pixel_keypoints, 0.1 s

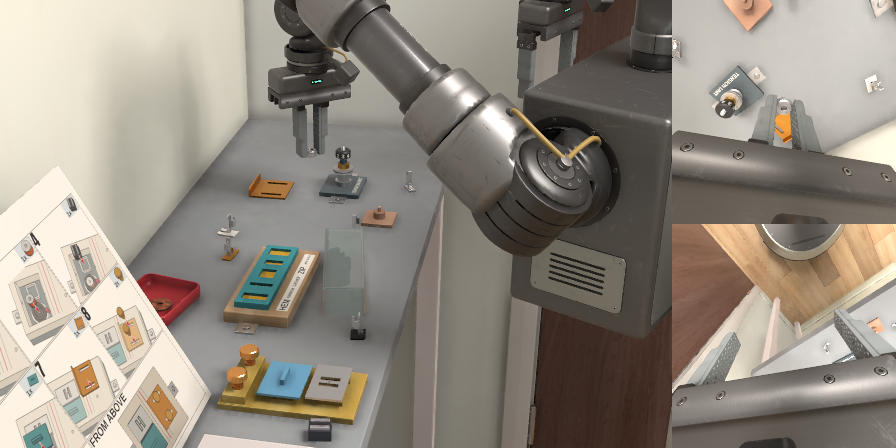R 304 -209 1624, 0 90 43, -61 34 -71, 110. L -37 -114 1644, 1 90 43, -89 20 -40, 17. Base. Camera 1562, -1 -90 -43

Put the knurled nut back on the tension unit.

R714162500 L492241519487358521498355517 B500500500
